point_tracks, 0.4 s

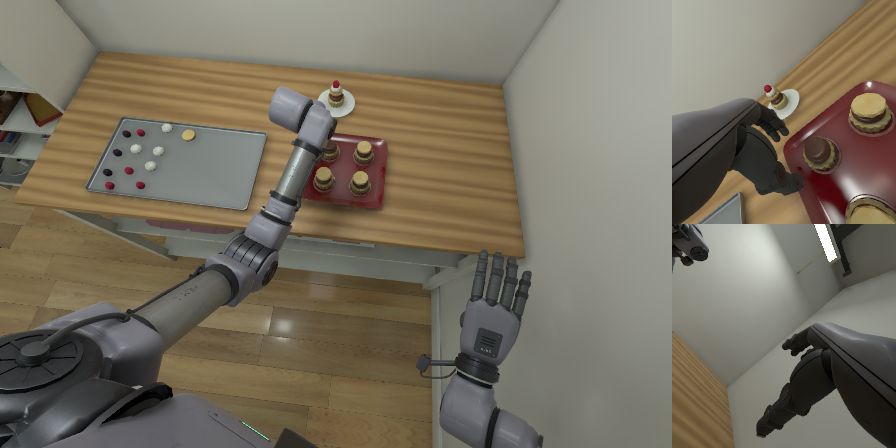R 272 104 519, 44 -58 69, -7 -79 -61, 96, tips 15 -12 123, 26 105 124, 5 106 125, -16 106 122, -40 102 103. L -53 -251 781, 1 36 93, -22 91 -35, 59, tips 15 -9 124, 24 -83 125, 5 -83 125, -11 -40 66, -27 -38 59. Base. Camera 1524, 0 -36 -93
0: (475.4, 333.9, 0.436)
1: (474.0, 298.5, 0.554)
2: (489.8, 256.8, 0.483)
3: (0.015, -0.012, 0.123)
4: (0.026, 0.105, 0.124)
5: (0.005, 0.106, 0.125)
6: (-0.016, 0.106, 0.122)
7: (-0.040, 0.102, 0.103)
10: (312.5, 100.2, 0.669)
11: (312.4, 144.8, 0.767)
12: (319.4, 122.3, 0.794)
13: (0.015, -0.009, 0.124)
14: (0.024, -0.083, 0.125)
15: (0.005, -0.083, 0.125)
16: (-0.011, -0.040, 0.066)
17: (-0.027, -0.038, 0.059)
base: (0.000, 0.000, 0.000)

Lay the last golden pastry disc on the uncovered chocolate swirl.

0: (475.2, 333.8, 0.436)
1: (473.9, 298.5, 0.554)
2: (489.7, 256.7, 0.484)
10: (271.4, 95.8, 0.674)
11: (280.3, 140.8, 0.771)
12: (280.7, 118.2, 0.800)
13: (0.015, -0.010, 0.124)
14: (0.024, -0.084, 0.125)
